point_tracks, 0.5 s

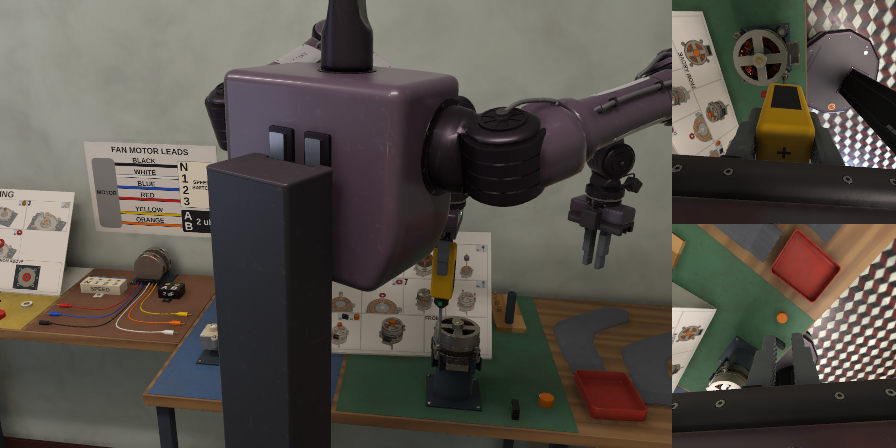R 511 72 1225, 0 94 35, 59 28 -76, 15. L 210 77 1197, -1 94 35, -30 33 -90, 42. Base. Camera 1606, 0 -94 -35
0: (601.9, 201.8, 1.184)
1: (584.8, 256.4, 1.238)
2: (600.7, 262.1, 1.212)
10: (447.6, 203.9, 1.155)
11: (440.9, 268.9, 1.169)
12: (445.4, 256.6, 1.225)
base: (0.000, 0.000, 0.000)

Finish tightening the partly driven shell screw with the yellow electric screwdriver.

0: (601.7, 201.5, 1.183)
1: (584.6, 256.2, 1.237)
2: (600.5, 262.0, 1.211)
10: (447.1, 207.5, 1.157)
11: (440.9, 271.4, 1.176)
12: (444.7, 260.9, 1.222)
